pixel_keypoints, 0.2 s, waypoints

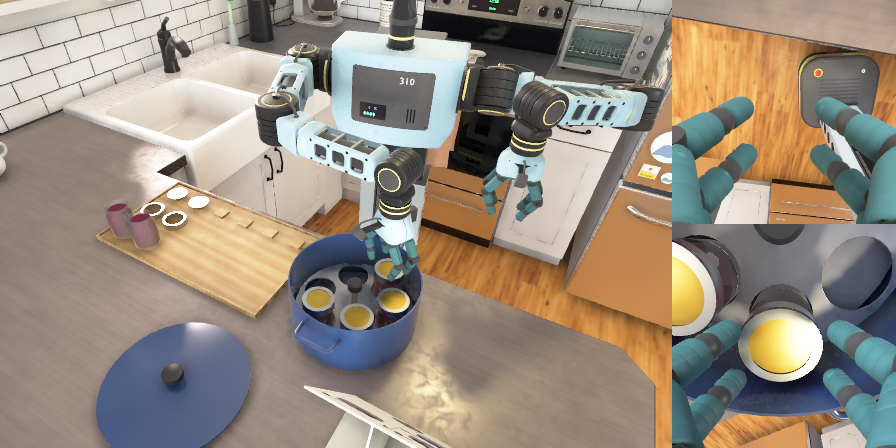R 110 78 896, 0 77 64, -50 -55 67, 54, tips 20 -35 130, 19 36 131, -19 36 131, -19 -35 131. L 352 -36 887, -1 77 64, -94 -23 27, 38, tips 18 27 131, 19 -27 131, -19 -27 131, -19 27 131. Base. Camera 754, 1 -77 -64

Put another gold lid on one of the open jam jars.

R539460500548546499524514502t499499501i500500500m500500500r500500500 L685397500655468499682476501t500500500i500499500m500500500r500500500 B500500500
